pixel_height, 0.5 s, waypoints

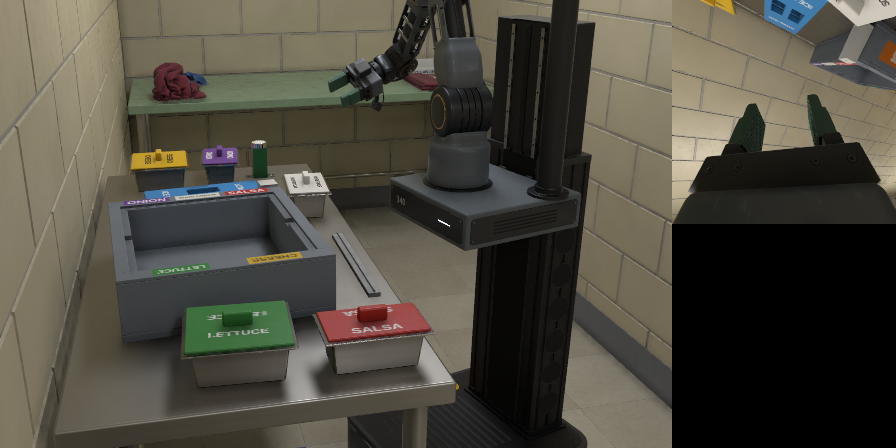R 7 359 1969, -86 38 -34, 50 48 -72, 54. Base. Camera 639, 0 34 94, 100 1 0

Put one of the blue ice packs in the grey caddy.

R313104251545448494500 B500500500
